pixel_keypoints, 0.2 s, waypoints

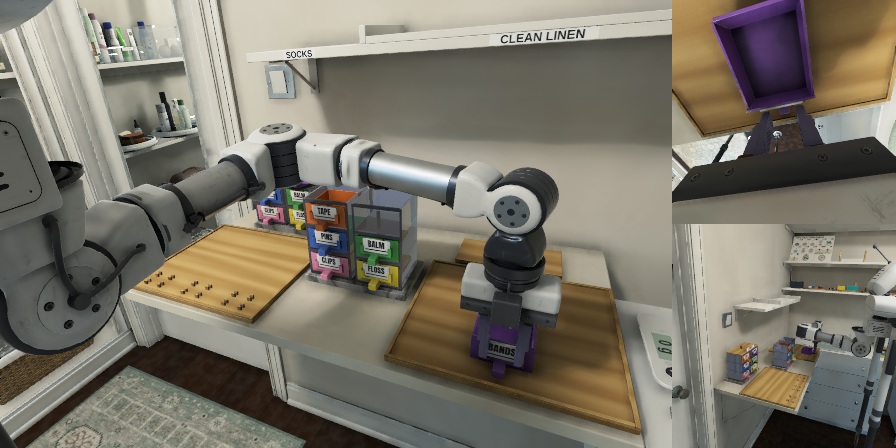R 229 175 543, 8 90 42, 89 13 -43, 34. Base. Camera 456, -8 -91 -42

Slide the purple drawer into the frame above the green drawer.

R672592509644692506681706511 B500500500
